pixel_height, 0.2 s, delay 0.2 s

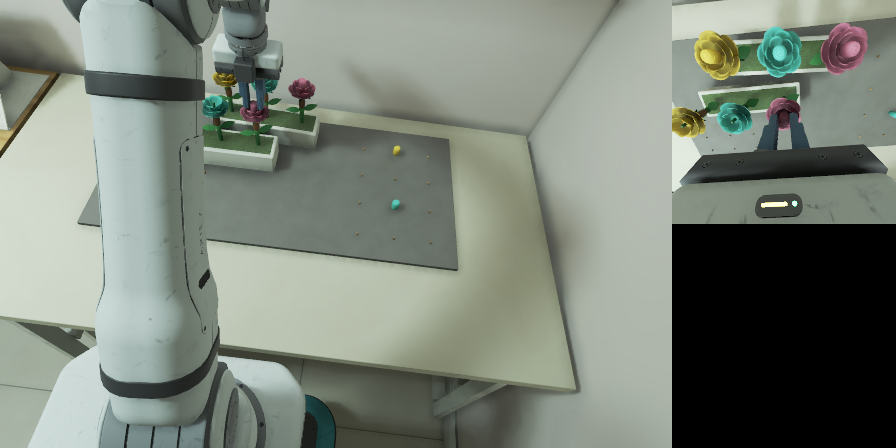R -112 559 629, 0 100 0, 100 0 -9, 16. Base. Camera 738, 7 84 54, 100 -8 0

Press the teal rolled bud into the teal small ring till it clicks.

R253097185500500500514 B500500500
